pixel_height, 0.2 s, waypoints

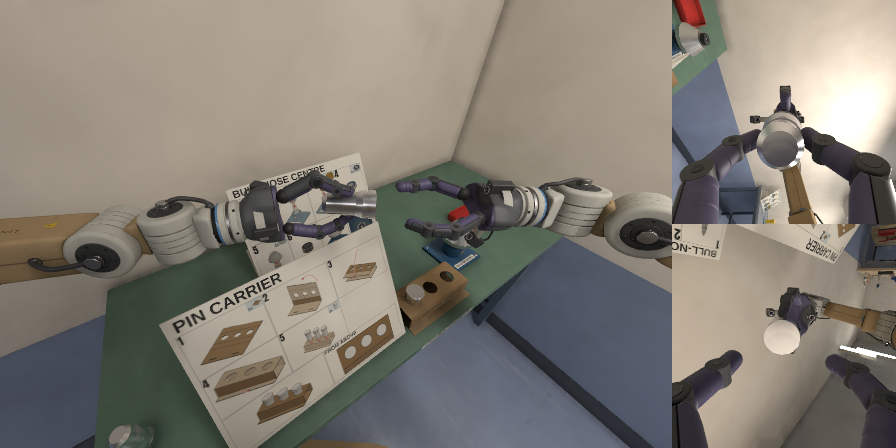R 111 219 294, -100 0 4, -4 0 -100, 74, tips 0 -46 146, 0 45 146. L 13 222 298, 96 0 26, 0 -100 0, 28, tips 0 21 145, 0 -24 146. Base. Head 3 41. Camera 611, 0 66 75, 100 0 0

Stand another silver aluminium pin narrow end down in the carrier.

R399203390500500500490t500505500i500495500 L344203389500500500485t500475488i500539480 B500500500
